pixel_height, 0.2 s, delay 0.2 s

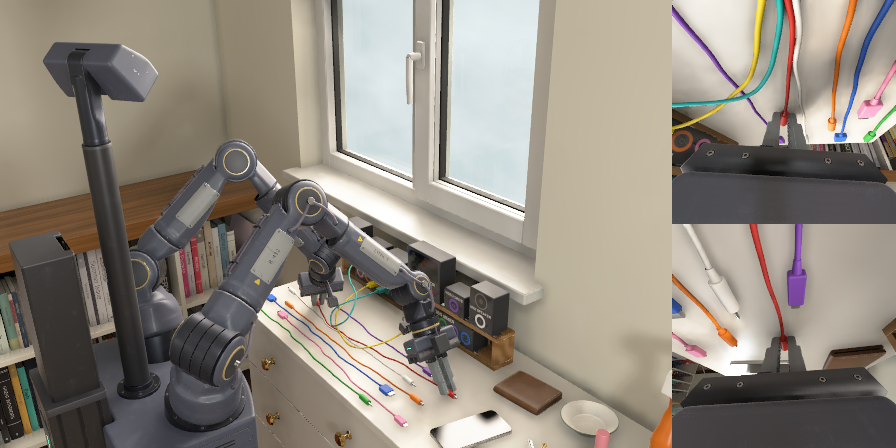R 202 911 1246, 30 84 -46, 83 0 55, 10. L -84 911 1649, -13 84 53, -97 0 -24, 10. Base. Camera 927, -2 39 92, 100 4 0

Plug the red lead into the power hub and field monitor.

R440361072500483500490 L314282081500517499490 B500500500
